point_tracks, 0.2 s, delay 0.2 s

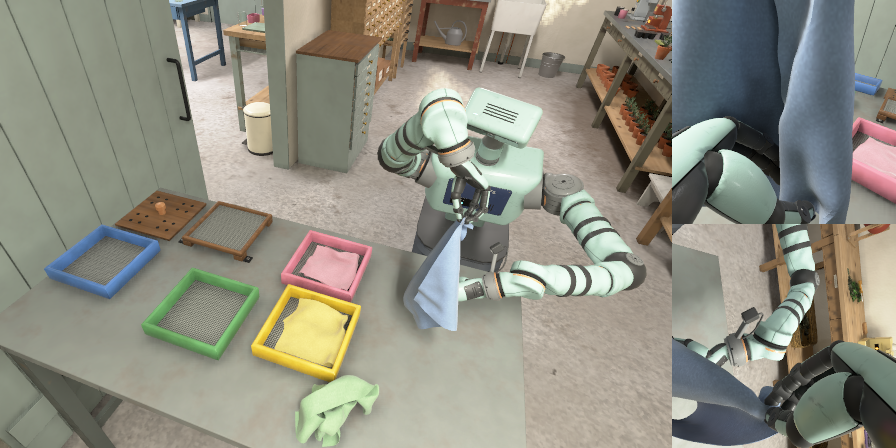R 247 -12 763, -19 96 23, 97 14 20, 0, tips 12 36 102, 18 46 105, 4 46 103. L 247 153 956, -49 5 87, 81 -35 48, 26, tips 13 -20 104, 18 -59 106, 4 -58 106. Base. Camera 858, 4 -77 -63
0: (478.4, 155.4, 0.736)
1: (457.1, 215.8, 0.761)
2: (466.3, 217.4, 0.765)
3: (0.012, 0.036, 0.102)
4: (0.018, 0.046, 0.105)
5: (0.004, 0.046, 0.103)
10: (475.5, 290.5, 0.852)
11: (442.4, 281.8, 0.967)
12: (429.6, 289.8, 0.945)
13: (0.013, -0.020, 0.104)
14: (0.018, -0.059, 0.106)
15: (0.004, -0.058, 0.106)
base: (0.000, 0.000, 0.000)

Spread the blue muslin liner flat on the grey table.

0: (478.4, 155.4, 0.736)
1: (457.0, 215.9, 0.761)
2: (466.3, 217.4, 0.765)
3: (0.014, 0.043, 0.099)
4: (0.017, 0.038, 0.102)
10: (475.5, 290.6, 0.852)
11: (440.7, 282.8, 0.964)
12: (431.3, 288.7, 0.948)
13: (0.013, -0.026, 0.104)
14: (0.018, -0.051, 0.105)
15: (0.004, -0.051, 0.105)
